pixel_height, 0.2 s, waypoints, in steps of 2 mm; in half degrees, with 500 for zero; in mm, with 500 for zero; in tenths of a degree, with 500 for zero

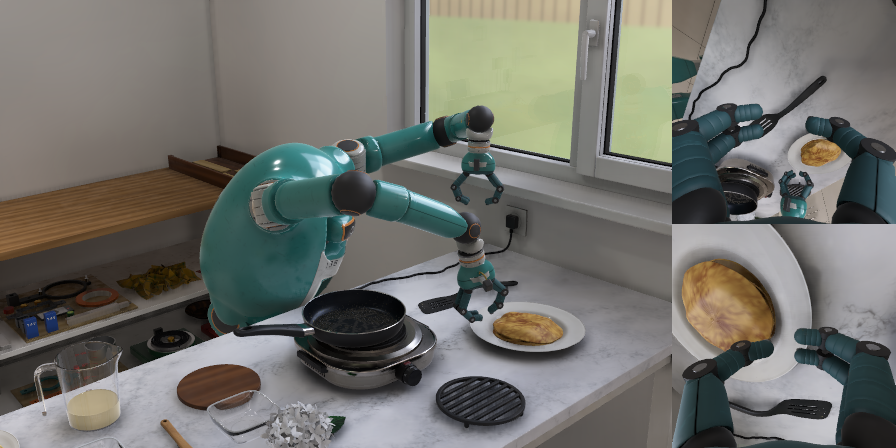R 326 819 1695, 23 97 7, -93 24 -26, 20, tips 0 -19 129, 12 18 131, -12 18 130. L 365 660 2064, -2 100 -7, 96 0 -29, 42, tips 0 30 129, 12 -29 131, -12 -29 130. Base. Camera 1662, -1 32 95, 100 3 0

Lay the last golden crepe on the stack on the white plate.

R480304437497500508528t500485501i500514500m500514500 L476204501500500500499t500500500i500500500m500500500 B500500500
